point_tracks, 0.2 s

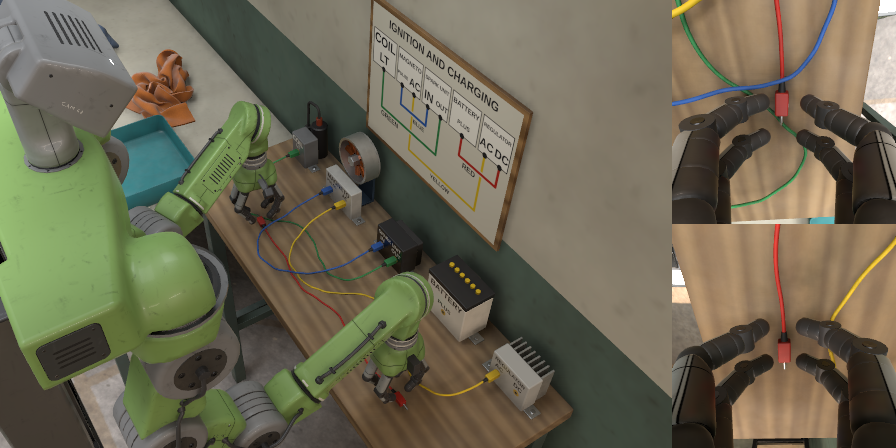R 107 295 1326, 0 69 72, 84 -39 37, 22, tips 19 -20 145, 18 18 145, -18 19 145, -18 -18 145. L -176 -29 1634, 0 70 72, -91 30 -30, 26, tips 18 21 146, 18 -20 146, -18 -20 147, -18 20 147. Base. Camera 1189, 0 -70 -72
0: (397.6, 345.8, 1.239)
1: (384.0, 388.3, 1.318)
2: (402.5, 377.7, 1.334)
3: (0.019, -0.020, 0.145)
4: (0.018, 0.018, 0.145)
5: (-0.018, 0.019, 0.145)
6: (-0.018, -0.018, 0.145)
10: (253.2, 170.6, 1.548)
11: (247.9, 213.1, 1.627)
12: (266.7, 207.1, 1.641)
13: (0.018, 0.021, 0.146)
14: (0.018, -0.020, 0.146)
15: (-0.018, -0.020, 0.147)
16: (-0.018, 0.020, 0.147)
base: (0.000, 0.000, 0.000)

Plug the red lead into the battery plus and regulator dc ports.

0: (396.7, 347.2, 1.243)
1: (385.9, 388.1, 1.323)
2: (398.8, 380.6, 1.335)
3: (0.019, -0.012, 0.143)
4: (0.018, 0.008, 0.142)
5: (-0.018, 0.009, 0.142)
6: (-0.018, -0.008, 0.142)
10: (252.8, 172.8, 1.561)
11: (248.8, 214.5, 1.641)
12: (264.9, 209.4, 1.653)
13: (0.018, 0.020, 0.146)
14: (0.018, -0.019, 0.146)
15: (-0.018, -0.019, 0.147)
16: (-0.018, 0.019, 0.147)
